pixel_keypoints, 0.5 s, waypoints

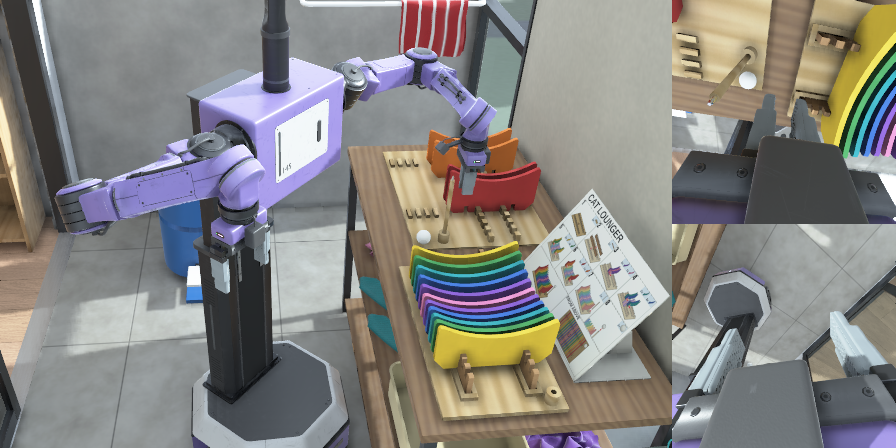R -171 84 1280, -3 81 59, -59 46 -67, 94. L 345 -98 1856, -3 80 59, 11 59 -80, 20. Base. Camera 1244, 4 -81 -59

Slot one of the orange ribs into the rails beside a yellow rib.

R403487500427544500384591500 L628338577623399575620388574 B500500500
